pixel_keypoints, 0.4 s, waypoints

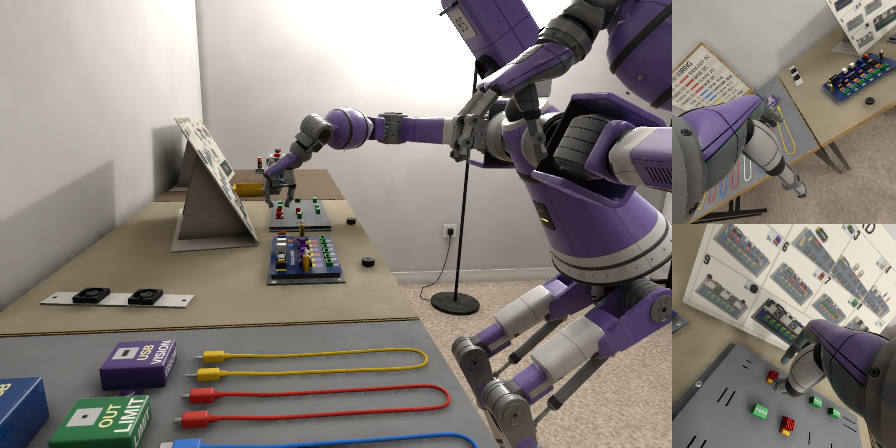R -156 -58 1198, -1 96 26, -99 2 -11, 15, tips 15 26 124, 15 68 125, 6 43 74, -10 40 66. L 223 -100 596, -1 97 26, 99 -2 10, 96, tips 15 12 123, 21 -106 124, 4 -106 125, -13 -107 122. Base. Camera 317, 1 -96 -26

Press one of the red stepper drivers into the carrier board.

R441412505450477505434477505t500501500i499498500m500500499r500500500 L671250500t500500500m500500500 B500500500
